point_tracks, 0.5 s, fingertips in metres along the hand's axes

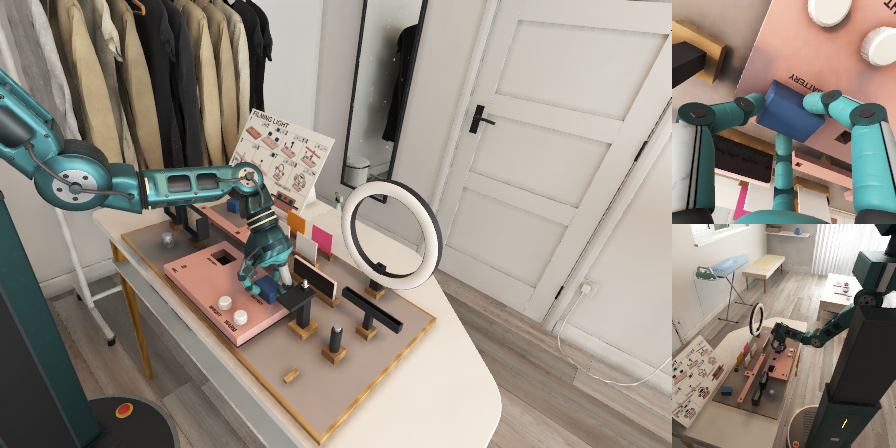R -146 138 775, -7 83 56, -74 -42 53, 42, tips 0 -29 151, 26 15 152, -25 15 152. Base. Camera 595, 11 -85 -51
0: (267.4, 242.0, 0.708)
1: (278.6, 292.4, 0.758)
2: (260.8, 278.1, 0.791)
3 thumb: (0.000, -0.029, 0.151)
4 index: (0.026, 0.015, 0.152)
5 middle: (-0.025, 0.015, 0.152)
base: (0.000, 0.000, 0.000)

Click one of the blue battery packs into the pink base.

0: (267.0, 245.2, 0.712)
1: (275.9, 293.3, 0.766)
2: (262.3, 282.3, 0.791)
3 thumb: (0.000, -0.023, 0.150)
4 index: (0.016, 0.012, 0.148)
5 middle: (-0.016, 0.010, 0.149)
base: (0.000, 0.000, 0.001)
